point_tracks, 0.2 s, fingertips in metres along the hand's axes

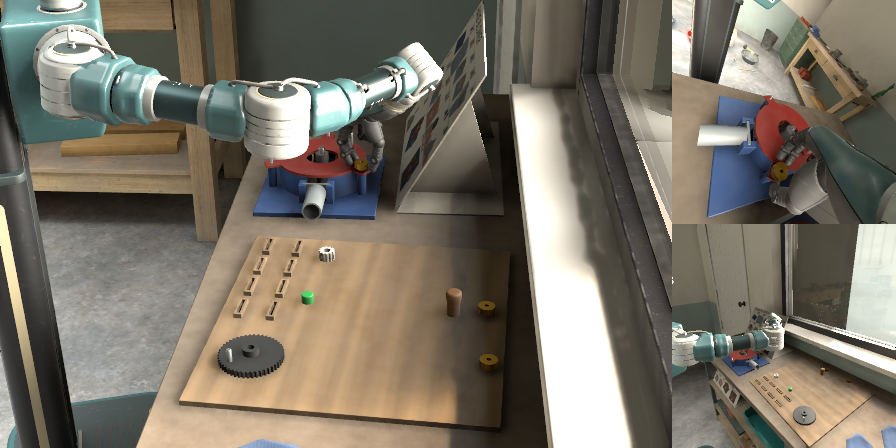R 47 -114 1957, 1 87 49, -73 -33 60, 33, tips 15 23 124, 24 70 126, 6 71 125, -10 40 66, -21 39 60. Base. Camera 906, -3 -88 -47
0: (361.4, 97.9, 1.899)
1: (372.2, 164.1, 1.941)
2: (350.1, 155.5, 1.973)
3 thumb: (0.015, 0.023, 0.124)
4 index: (0.024, 0.070, 0.126)
5 middle: (0.006, 0.071, 0.125)
6 ring: (-0.010, 0.040, 0.066)
7 little: (-0.021, 0.039, 0.060)
base: (0.000, 0.000, 0.000)

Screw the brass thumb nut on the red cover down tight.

0: (361.3, 97.2, 1.901)
1: (373.2, 161.0, 1.951)
2: (349.6, 157.8, 1.964)
3 thumb: (0.015, 0.027, 0.124)
4 index: (0.024, 0.064, 0.126)
5 middle: (0.006, 0.066, 0.125)
